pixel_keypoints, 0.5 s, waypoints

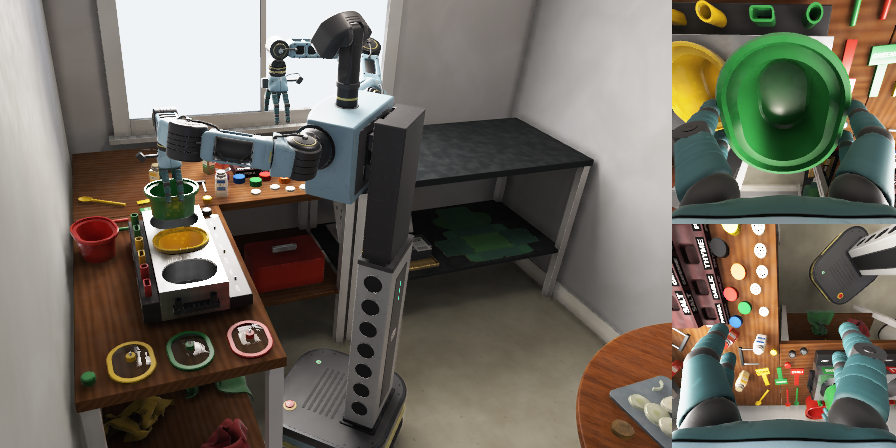R -205 -384 2013, -6 87 49, 37 47 -80, 112, tips 19 -66 131, 19 66 131, -19 66 131, -19 -66 131. L -498 -106 1762, -6 87 49, -37 -48 80, 112, tips 19 70 128, 19 -72 128, -19 -72 128, -19 71 128. Base. Camera 1013, 6 -87 -49

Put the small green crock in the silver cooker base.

R441282500 L334414513335455511340481515t498483505i501528507m501526507r501472507 B500500500
